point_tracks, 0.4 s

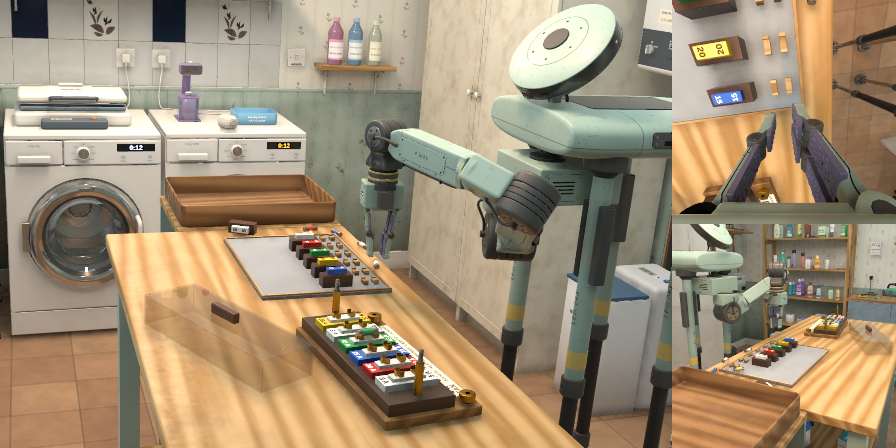R 89 52 1982, -6 96 27, 98 1 18, 19. Base. Camera 708, 6 -96 -28
0: (380.9, 192.9, 1.949)
1: (367.7, 247.0, 1.978)
2: (385.3, 247.2, 1.985)
base: (0.000, 0.000, 0.000)

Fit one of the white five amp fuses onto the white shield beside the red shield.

0: (380.9, 186.7, 2.054)
1: (368.3, 237.8, 2.086)
2: (385.3, 238.3, 2.091)
